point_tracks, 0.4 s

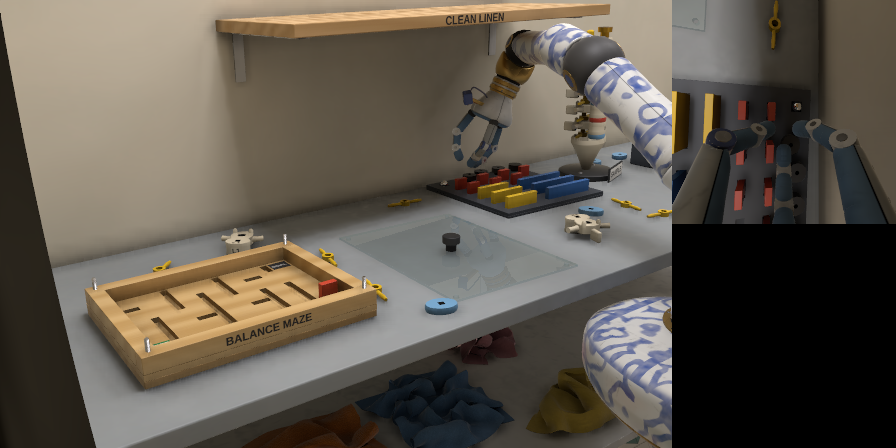R 285 -139 1544, -40 88 23, -9 -29 95, 24, tips 0 -20 146, 17 10 146, -18 10 146. Base. Camera 433, -3 -95 -32
0: (494.0, 106.0, 1.517)
1: (471.3, 160.0, 1.523)
2: (465.7, 155.7, 1.566)
3: (0.000, -0.020, 0.146)
4: (0.017, 0.010, 0.146)
5: (-0.018, 0.010, 0.146)
base: (0.000, 0.000, 0.000)

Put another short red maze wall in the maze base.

0: (476.6, 107.3, 1.502)
1: (465.2, 165.2, 1.509)
2: (461.3, 161.8, 1.551)
3: (0.000, -0.019, 0.146)
5: (-0.017, 0.009, 0.146)
